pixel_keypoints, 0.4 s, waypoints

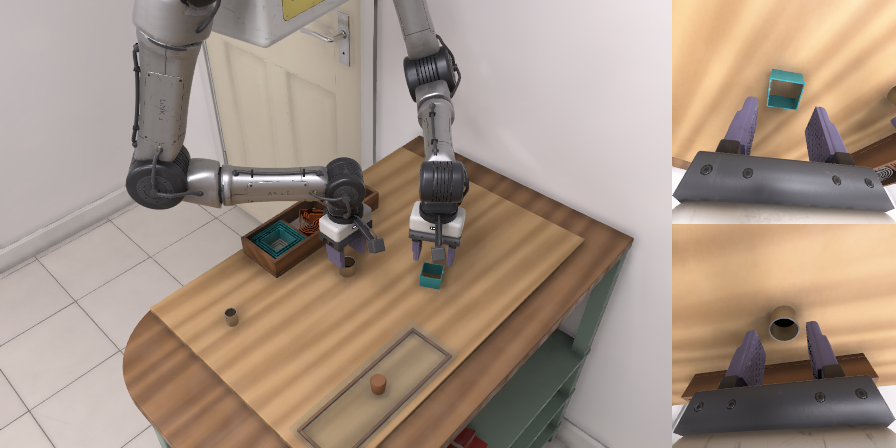R 22 56 1235, 4 75 66, -72 48 -50, 47. L 191 56 1194, 4 75 66, -96 -17 24, 54. Base. Camera 928, -3 -75 -66

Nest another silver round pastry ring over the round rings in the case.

R508484510518541507501560513 L601470500578536500615546500 B500500500
